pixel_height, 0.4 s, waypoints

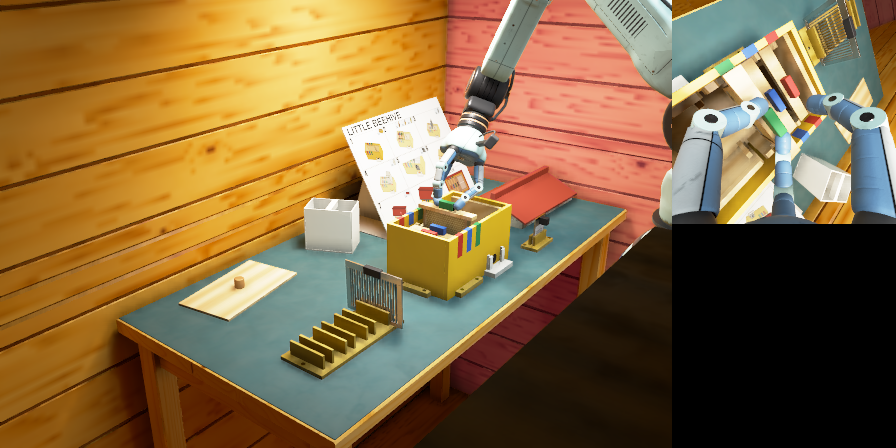R 207 499 1308, -38 76 -52, -92 -29 26, 41, tips 0 -26 149, 29 17 147, -23 12 147. Base. Camera 663, -1 39 92, 100 3 0

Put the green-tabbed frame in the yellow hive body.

R445205149500500500484t500508498i500500500m509489495
